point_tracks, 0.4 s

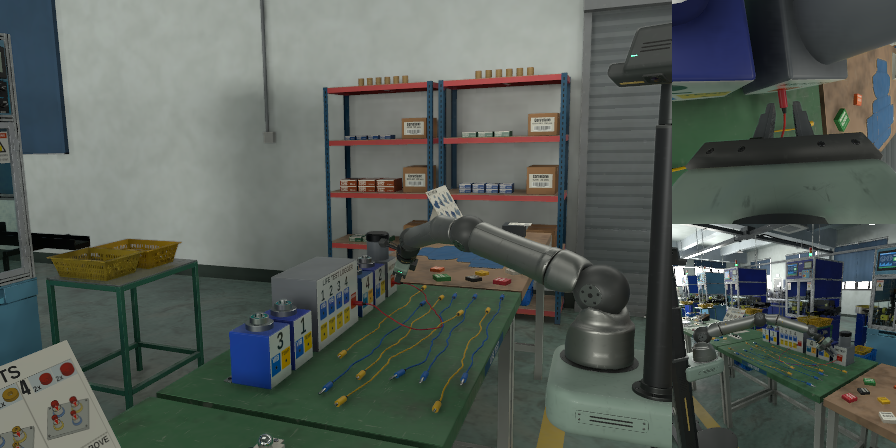R 225 184 2149, -9 60 79, 34 -73 59, 24. Base. Camera 587, -3 -99 -15
0: (404.4, 255.9, 2.054)
1: (396.5, 279.7, 2.136)
2: (400.0, 269.9, 2.162)
base: (0.000, 0.000, 0.000)

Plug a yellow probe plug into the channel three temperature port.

0: (408.2, 247.1, 2.020)
1: (403.5, 273.3, 2.097)
2: (409.8, 264.7, 2.121)
